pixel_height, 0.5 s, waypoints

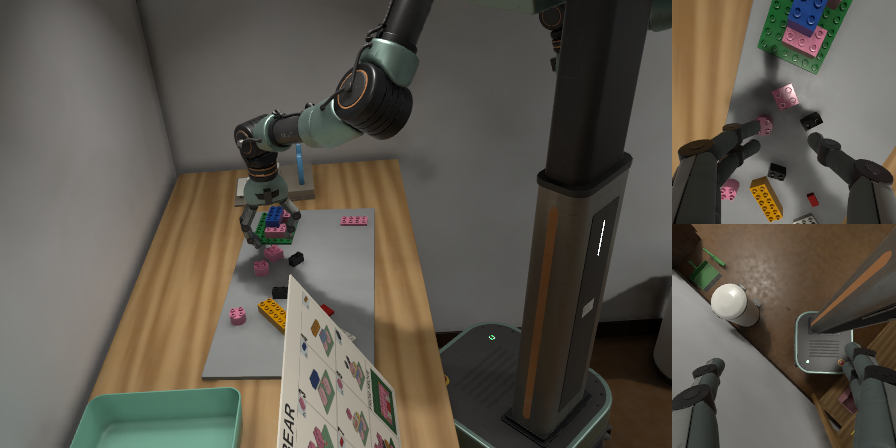R 545 635 1432, 27 94 -21, -69 3 -72, 126, tips 0 -75 146, 12 74 147, -12 74 147. L -188 748 1128, -1 100 0, 97 0 23, 51, tips 0 35 145, 12 -33 146, -12 -34 147. Base. Camera 839, -4 54 84, 100 7 0

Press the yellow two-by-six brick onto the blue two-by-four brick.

R580108204 L273296071501452500501t500501499i500500500m500500500 B500500500
